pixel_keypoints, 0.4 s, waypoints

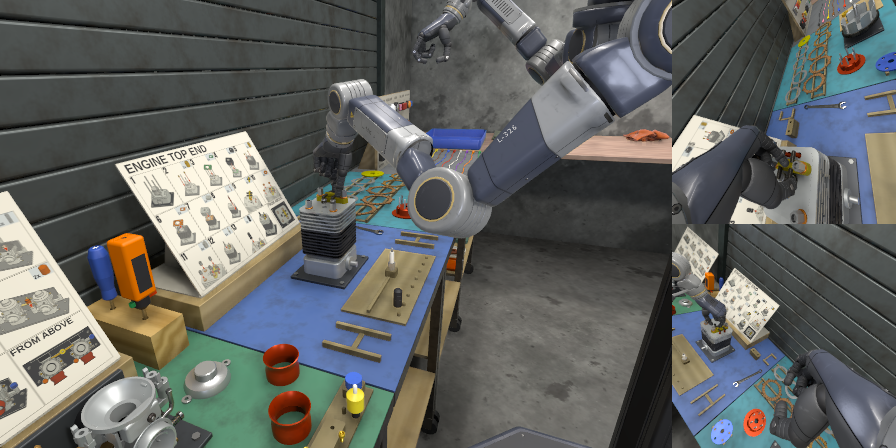R 271 -452 1077, 2 98 20, -100 1 8, 12, tips 17 28 106, 18 66 108, 7 44 74, -10 41 66, -21 39 59. L 1 -82 891, -7 93 36, 24 36 -90, 8, tips 15 -30 124, 15 -63 125, 6 -43 74, -10 -40 66, -22 -39 59. Base. Camera 457, -4 -93 -37

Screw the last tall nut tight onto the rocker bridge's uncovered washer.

R595194500601262500587263500t501499500i499501500m500500500r500500500l500500500 L528381520504450502501445502t500500500i500499500m500500499r500500499l500500500 B500500500
